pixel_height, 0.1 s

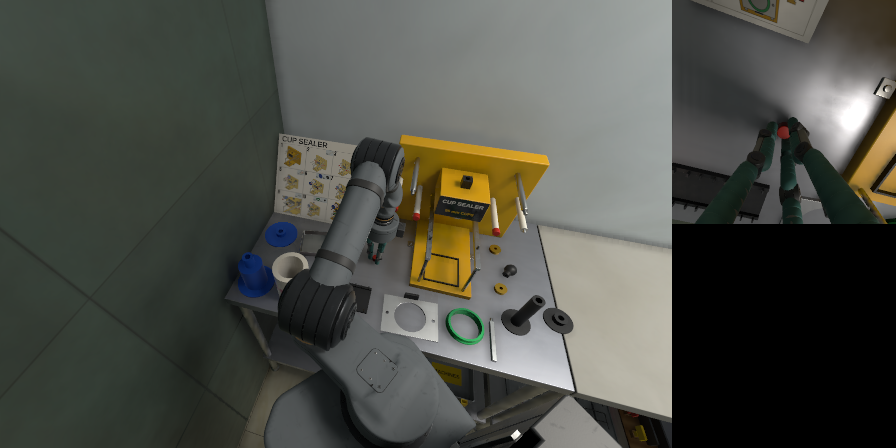R 136 842 595, 0 100 0, 71 0 71, 19. Base. Head -31 48. Camera 857, 0 75 66, 100 0 0

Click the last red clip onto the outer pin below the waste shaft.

R375253030500500500481 B500500500
